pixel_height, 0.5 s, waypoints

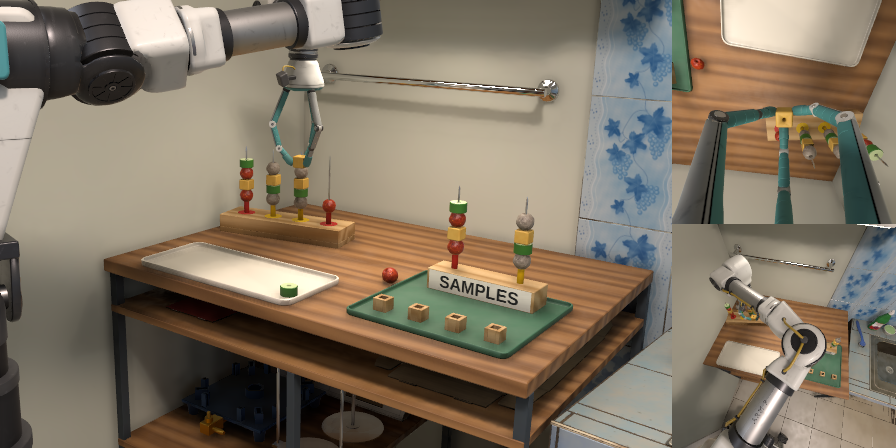R -64 301 1641, -1 100 0, -55 0 83, 24, tips 0 -19 199, 18 10 199, -14 8 198. Base. Camera 501, 1 26 97, 100 -2 0

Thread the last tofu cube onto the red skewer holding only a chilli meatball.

R329141223500494499485t500511497i487490495m509494497 B500500500
